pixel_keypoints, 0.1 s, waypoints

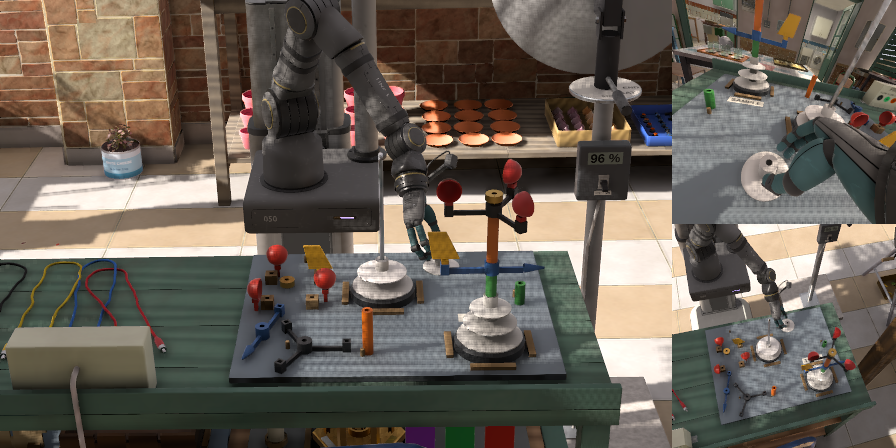R 185 46 2095, 48 86 18, -45 41 -79, 34, tips 13 16 104, 18 62 105, 3 62 105. Base. Camera 1891, -3 -89 -45

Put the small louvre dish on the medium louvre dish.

R572460500606534499597551501t500503500i500496500m500496500 B500500500
